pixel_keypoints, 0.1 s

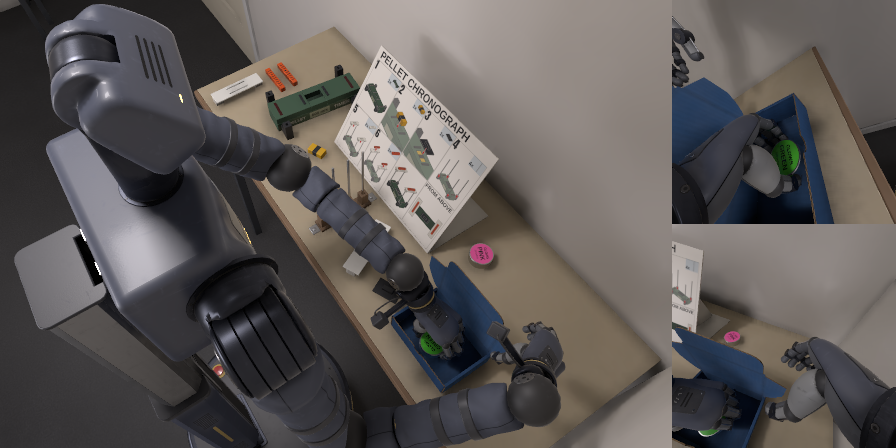R 327 221 971, -19 17 97, 84 -48 25, 66, tips 15 6 124, 21 87 126, 4 87 125, -12 88 122, -27 90 109. L 210 260 1142, 4 51 86, -75 -55 36, 53, tips 16 -11 124, 21 -79 125, 4 -79 125, -12 -72 122, -27 -74 109. Base. Camera 1146, -4 -51 -86

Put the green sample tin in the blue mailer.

R713683500656697499693657501t500500500i500500500m500500500r500500500l500500501 L602648500581659501610694499t500502500i500496500m500496500r500496500l500496500
